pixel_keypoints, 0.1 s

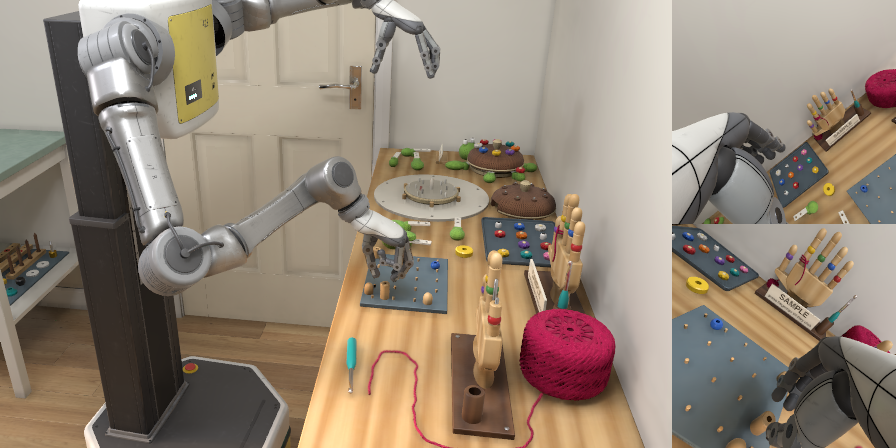R 102 98 1323, 0 90 43, 99 6 -14, 21, tips 15 32 134, 26 69 135, 7 69 136, -11 43 71. L 141 -328 1369, 0 90 43, -98 -10 20, 104, tips 9 10 133, 25 -112 135, 6 -113 135, -11 -113 131. Base. Camera 731, 0 -90 -43

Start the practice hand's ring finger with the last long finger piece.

R550504507539581507556583507t500500500i500499500r500500500 L567181500 B500500500
